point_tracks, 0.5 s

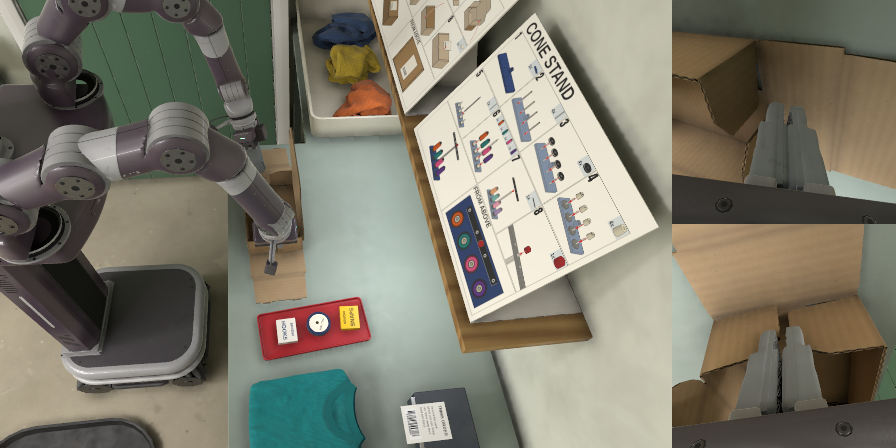R -146 44 1177, -10 26 96, -99 9 -13, 7. L -210 -155 1324, 21 82 53, 8 -56 83, 4. Base. Camera 1075, 7 -55 -83
0: (274.0, 228.8, 1.062)
1: (280.6, 240.6, 1.179)
2: (269.4, 241.6, 1.175)
10: (244.6, 125.4, 1.260)
11: (259.1, 164.1, 1.334)
12: (257.2, 168.2, 1.315)
base: (0.000, 0.000, 0.000)

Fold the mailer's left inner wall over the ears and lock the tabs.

0: (273.8, 230.3, 1.069)
1: (280.8, 242.3, 1.186)
2: (268.2, 243.4, 1.182)
10: (237.5, 117.5, 1.262)
11: (266.6, 149.4, 1.337)
12: (256.4, 160.2, 1.310)
